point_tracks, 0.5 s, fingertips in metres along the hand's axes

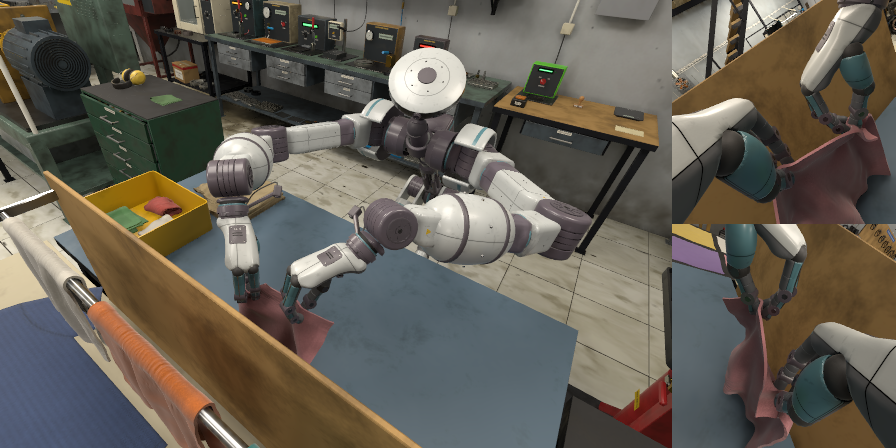R -193 147 784, -4 83 56, 19 56 -81, 0, tips 22 52 151, 32 70 155, 6 68 153. L -74 172 702, -32 83 45, 81 -1 58, 0, tips 22 -50 152, 31 -69 154, 6 -64 153. Base. Camera 825, 5 -79 -61
0: (243.5, 246.6, 0.717)
1: (249.2, 285.5, 0.792)
2: (249.1, 291.8, 0.776)
3 thumb: (0.022, 0.052, 0.151)
4 index: (0.032, 0.070, 0.155)
5 middle: (0.006, 0.068, 0.153)
10: (315.7, 261.9, 0.648)
11: (302.6, 307.8, 0.708)
12: (293.9, 309.3, 0.697)
13 thumb: (0.022, -0.050, 0.152)
14 index: (0.031, -0.069, 0.154)
15 middle: (0.006, -0.064, 0.153)
base: (0.000, 0.000, 0.000)

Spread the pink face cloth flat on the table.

0: (278.7, 241.0, 0.808)
1: (280.8, 276.3, 0.883)
2: (281.3, 281.9, 0.867)
3 thumb: (0.025, 0.074, 0.141)
4 index: (0.029, 0.051, 0.147)
5 middle: (0.007, 0.062, 0.150)
10: (350.6, 251.5, 0.749)
11: (336.6, 292.3, 0.810)
12: (329.3, 293.4, 0.798)
13 thumb: (0.025, -0.075, 0.141)
14 index: (0.029, -0.050, 0.146)
15 middle: (0.006, -0.059, 0.150)
